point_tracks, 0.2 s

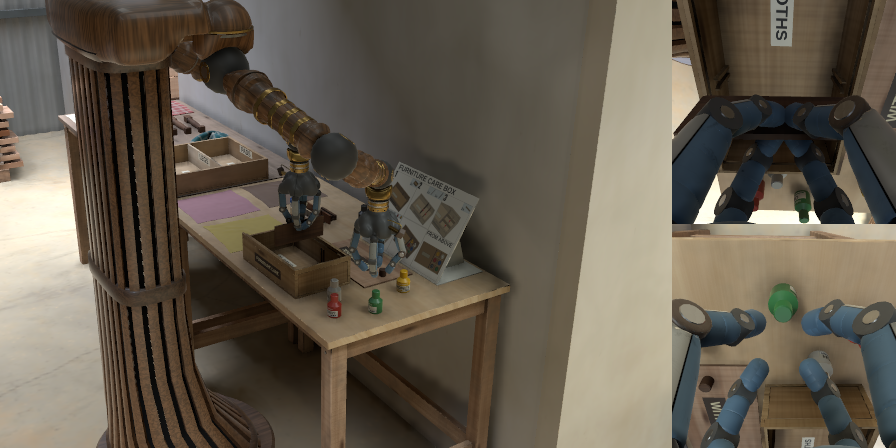R 117 122 2416, -1 92 39, -98 -9 19, 50, tips 0 -35 179, 35 0 179, 0 35 179, -35 0 179. L -115 0 2639, -1 92 39, 18 -38 91, 6, tips 0 13 177, 12 1 177, -1 -13 178, -13 -1 178. Base. Camera 2045, 1 -92 -39
0: (376.6, 227.1, 2.370)
1: (387.5, 266.6, 2.410)
2: (363.5, 264.2, 2.423)
3: (0.000, -0.035, 0.179)
4: (0.035, 0.000, 0.179)
5: (0.000, 0.035, 0.179)
6: (-0.035, 0.000, 0.179)
10: (298.5, 187.3, 2.593)
11: (299.6, 221.3, 2.651)
12: (297.8, 224.5, 2.627)
13: (0.000, 0.013, 0.177)
14: (0.012, 0.001, 0.177)
15: (-0.001, -0.013, 0.178)
16: (-0.013, -0.001, 0.178)
base: (0.000, 0.000, 0.000)

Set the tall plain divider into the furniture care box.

0: (376.7, 227.2, 2.370)
1: (387.6, 266.7, 2.410)
2: (363.5, 264.3, 2.423)
10: (297.9, 188.8, 2.586)
11: (299.0, 223.3, 2.641)
12: (297.4, 225.8, 2.623)
13: (-0.003, -0.001, 0.168)
14: (-0.004, -0.011, 0.167)
15: (0.010, 0.006, 0.166)
16: (0.007, 0.011, 0.165)
